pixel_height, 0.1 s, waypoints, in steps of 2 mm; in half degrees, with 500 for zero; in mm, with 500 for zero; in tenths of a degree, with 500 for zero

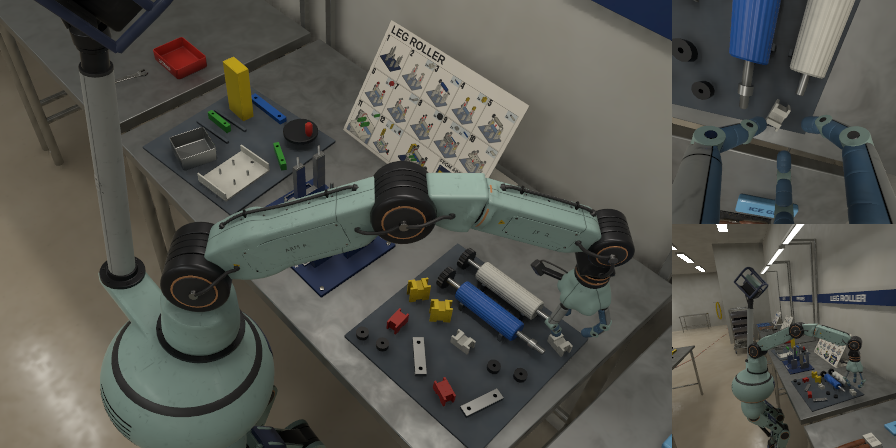R 447 1139 745, 1 100 0, 88 0 48, 46, tips 0 -31 146, 27 16 147, -27 15 147. Base. Camera 2076, 0 75 66, 100 0 0

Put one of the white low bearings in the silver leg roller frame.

R569324466500499500499t500500500i500500500m500500500 B500500500
